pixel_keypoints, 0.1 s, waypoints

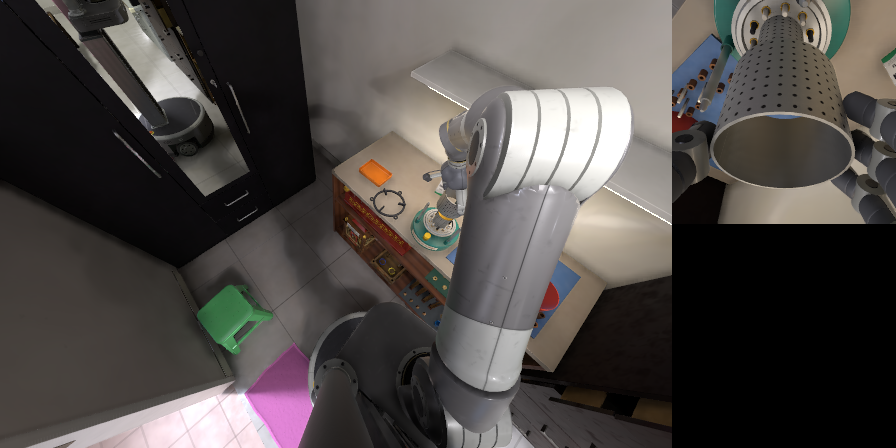R 424 -99 790, 40 46 79, 8 -88 48, 93, tips 0 -60 176, 30 50 178, 0 56 178, -30 49 178. Base. Camera 905, 0 -48 -88

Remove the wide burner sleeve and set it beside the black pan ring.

R616411519618461522614428512t500511500i500495500m500489500r500496500 B501500500
